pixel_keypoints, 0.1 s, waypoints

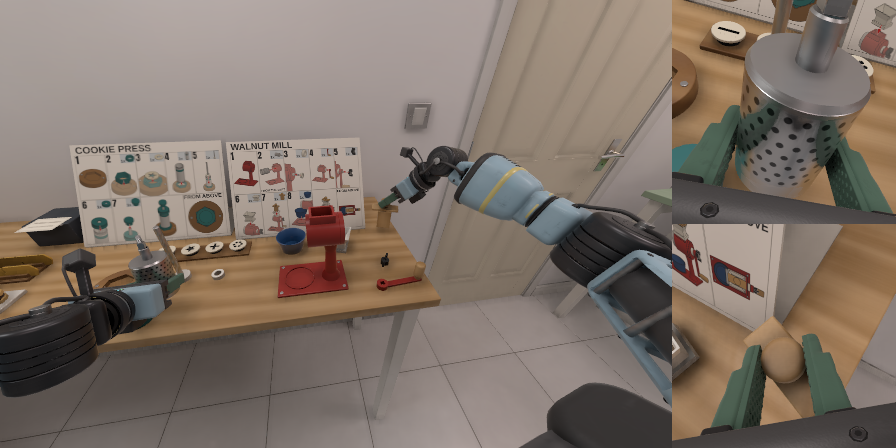R 154 -69 690, -52 37 77, 64 -42 64, 28. L -358 118 457, -17 -9 98, 98 -11 16, 58. Base. Camera 436, 0 -83 -55

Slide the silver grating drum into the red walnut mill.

R579439513547470524550467498 L258629486330581487292588490 B500500500
